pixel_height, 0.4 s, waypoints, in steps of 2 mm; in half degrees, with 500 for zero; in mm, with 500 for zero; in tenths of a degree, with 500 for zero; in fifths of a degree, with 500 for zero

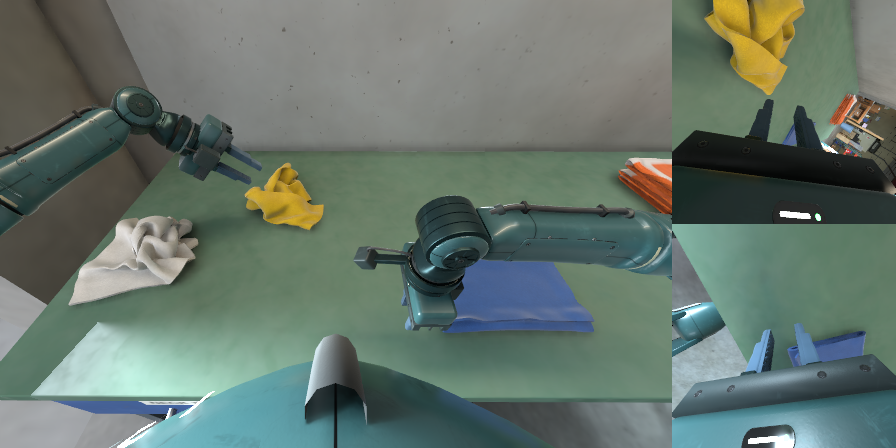R 123 409 203, 2 100 7, 1 -7 100, 30. L -183 319 476, 66 71 25, 67 -70 24, 30. Base. Head 0 45. Camera 1285, 0 71 71, 100 0 0

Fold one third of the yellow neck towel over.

R410311438500500500500 L249171483 B502528500 E500500
